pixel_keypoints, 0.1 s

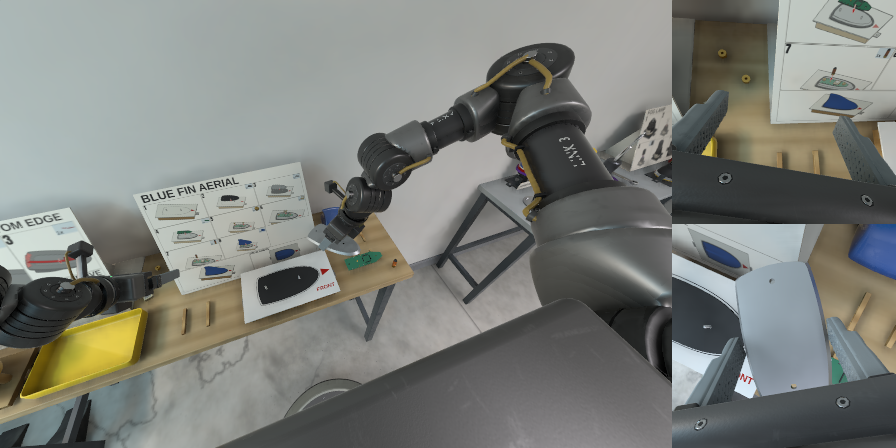R -11 35 628, -37 45 81, 55 -60 58, 75. L -441 126 533, -8 0 100, 99 -9 8, 97. Base. Camera 628, 0 -66 -75

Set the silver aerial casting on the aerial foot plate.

R501486487476541471487506477 L267600500 B500500500
